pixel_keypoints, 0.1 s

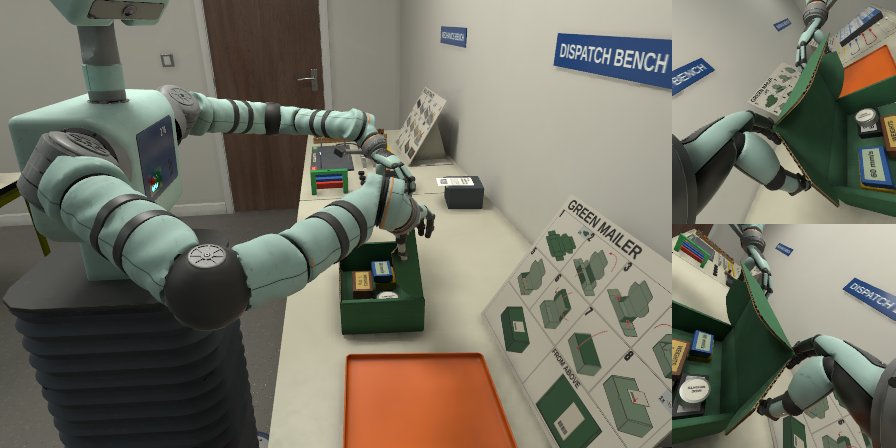R 144 36 842, 19 74 64, 58 -61 54, 58, tips 13 4 104, 18 74 105, 3 74 105. L 141 -70 1082, 20 97 14, -62 1 79, 58, tips 13 -4 105, 18 -75 106, 3 -75 105. Base. Camera 585, -5 -91 -41

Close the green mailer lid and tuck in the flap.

R563452514556547517585507509t500500500i500500500m500500500 L544383494541462493569456494t500500500i500500500m500500500 B500500500
